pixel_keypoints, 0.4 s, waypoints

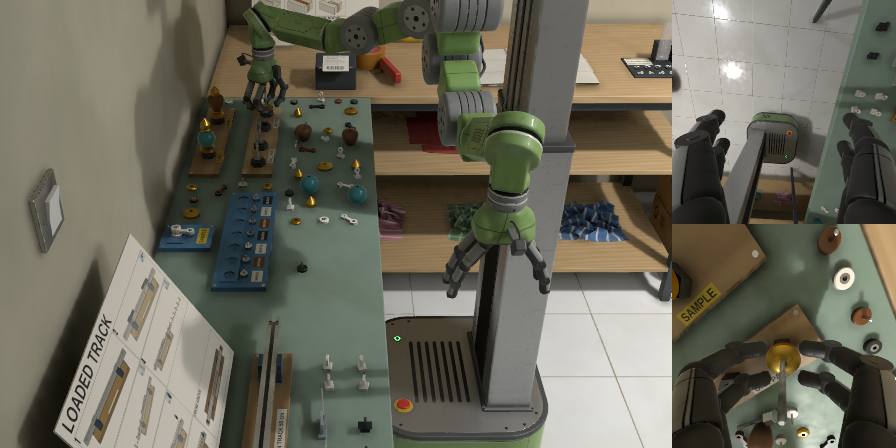R -191 -318 2249, 1 83 56, 57 -46 68, 30, tips 19 -23 130, 18 23 130, -18 22 131, -18 -22 131. L 257 93 1310, 0 83 56, -100 4 -5, 126, tips 18 74 147, 18 -74 147, -18 -74 147, -18 74 147. Base. Camera 1016, -1 -83 -56

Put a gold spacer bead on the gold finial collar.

R427235482422303482436292484t500500500i500499500m500500500r500500500 L666491500
